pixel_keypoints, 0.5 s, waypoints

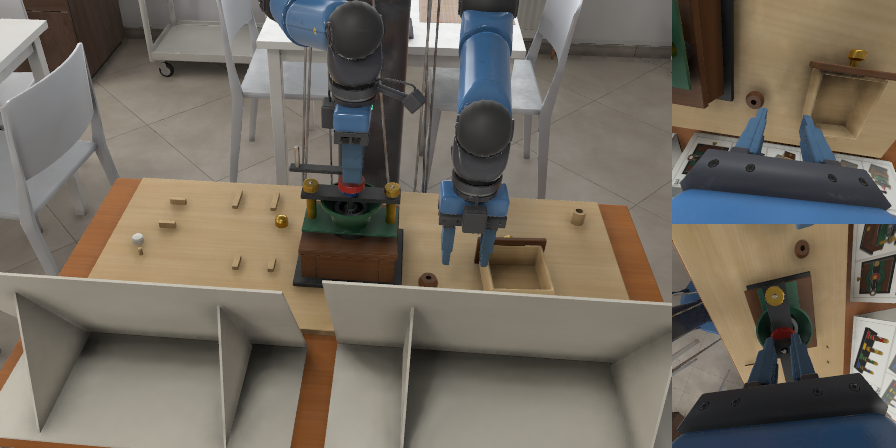R 27 -84 1047, 1 78 63, -12 63 -77, 22. L 198 47 1048, 0 78 62, 100 5 -7, 47. Base. Camera 787, 0 -78 -63

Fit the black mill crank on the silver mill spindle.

R517318504518407509514437499 L637450500 B500500500
